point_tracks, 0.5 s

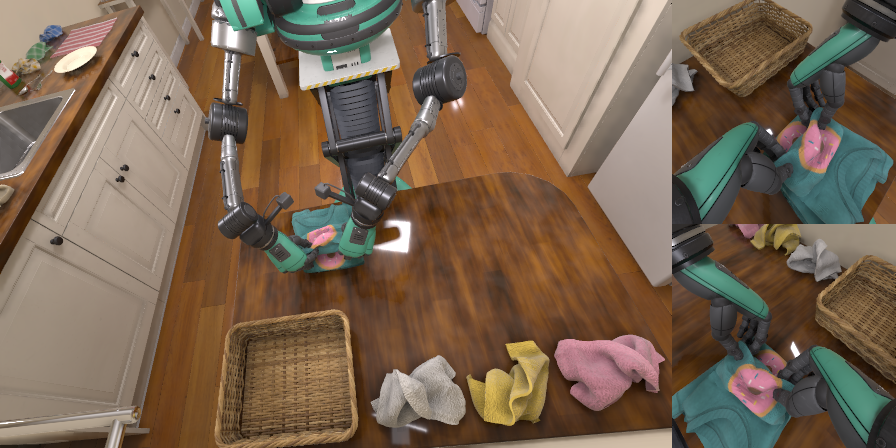R -66 62 829, 34 -6 94, 52 84 -14, 1, tips 18 40 124, 23 57 127, 3 56 126, -13 50 122, -28 50 110. L 22 38 823, -10 1 100, 21 -98 3, 1, tips 16 -43 122, 16 -60 126, 3 -58 125, -13 -52 122, -28 -54 109. Base. Camera 1556, -20 -54 -82
0: (286.1, 254.5, 0.716)
1: (306.8, 244.0, 0.830)
2: (311.2, 251.2, 0.827)
3: (0.018, 0.040, 0.124)
4: (0.023, 0.057, 0.127)
5: (0.003, 0.056, 0.126)
6: (-0.013, 0.050, 0.122)
7: (-0.028, 0.050, 0.110)
10: (350.7, 240.1, 0.704)
11: (344.6, 234.0, 0.824)
12: (342.9, 242.2, 0.823)
13: (0.016, -0.043, 0.122)
14: (0.016, -0.060, 0.126)
15: (0.003, -0.058, 0.125)
16: (-0.013, -0.052, 0.122)
17: (-0.028, -0.054, 0.109)
base: (0.000, 0.000, 0.000)

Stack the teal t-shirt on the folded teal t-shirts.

0: (287.7, 260.4, 0.717)
1: (307.8, 247.8, 0.831)
2: (312.0, 254.5, 0.829)
3: (0.020, 0.075, 0.105)
4: (0.019, 0.033, 0.116)
5: (0.005, 0.045, 0.120)
6: (-0.013, 0.049, 0.122)
10: (352.5, 246.4, 0.705)
11: (345.7, 237.8, 0.824)
12: (344.0, 245.6, 0.824)
13: (0.020, -0.072, 0.106)
14: (0.020, -0.037, 0.116)
15: (0.005, -0.048, 0.120)
17: (-0.028, -0.055, 0.109)
